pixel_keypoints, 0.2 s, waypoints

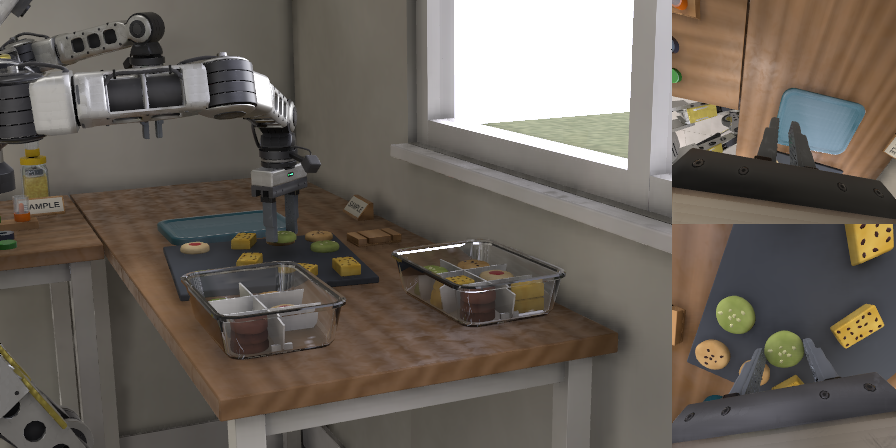R -98 13 1887, 3 97 23, -52 21 -83, 53. L -373 -186 2119, 3 97 23, 93 -11 35, 15. Base. Camera 1268, -3 -97 -22

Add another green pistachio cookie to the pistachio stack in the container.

R439377488452471488432482490 L313274500325361500308363500 B500500500
